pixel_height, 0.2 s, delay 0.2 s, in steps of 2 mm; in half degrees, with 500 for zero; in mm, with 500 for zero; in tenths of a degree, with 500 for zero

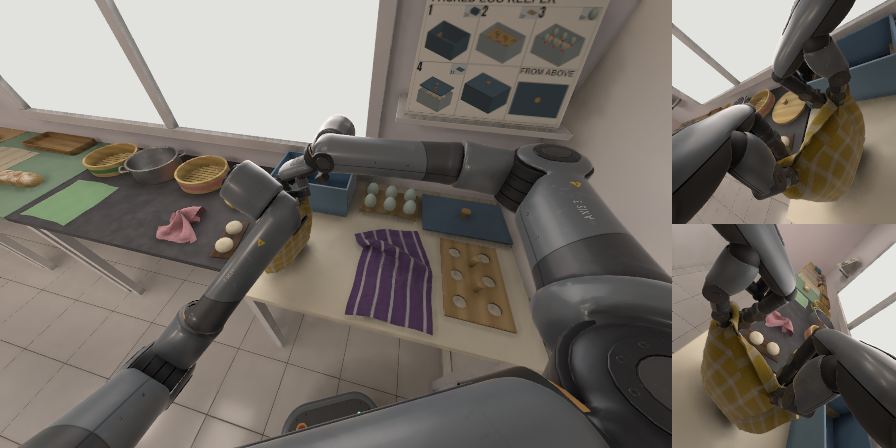R -115 414 474, -6 100 5, -97 -7 25, 1, tips 16 31 124, 24 48 124, 6 48 125, -14 42 57. L -177 410 390, -6 100 6, 44 8 -90, 0, tips 17 -27 123, 23 -43 122, 6 -43 123, -14 -43 56. Base. Camera 1458, 0 74 67, 100 0 0

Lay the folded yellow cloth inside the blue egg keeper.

R281176557505533504499t502517495i499493497m500494497r500499500 L241191559504534504500t501491498i500502499m500502499r500501501 B500500500
